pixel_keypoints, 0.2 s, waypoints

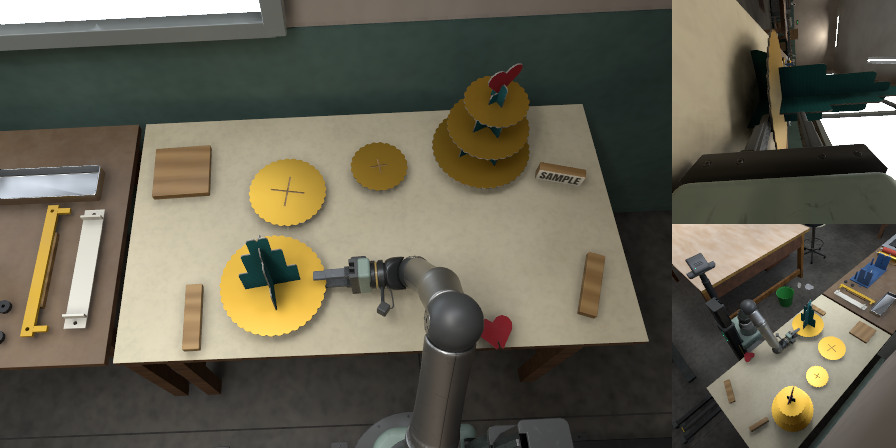R -39 130 1336, -99 8 7, -10 -44 -89, 38. Base. Camera 1314, -3 -44 -90

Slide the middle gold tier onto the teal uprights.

R550573499501585498498572498 B501500500
